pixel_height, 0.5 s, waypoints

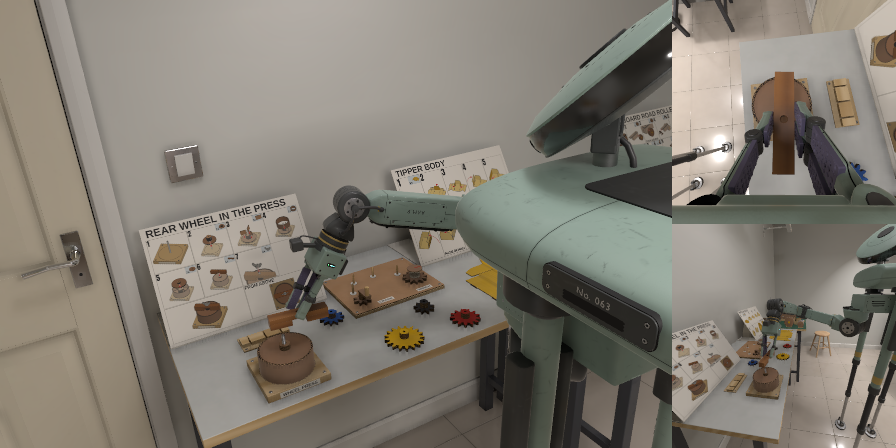R -125 590 988, -51 84 -18, -32 1 95, 26. Base. Camera 743, -3 38 92, 100 8 0

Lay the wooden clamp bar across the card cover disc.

R283321128501486501494 B500500500
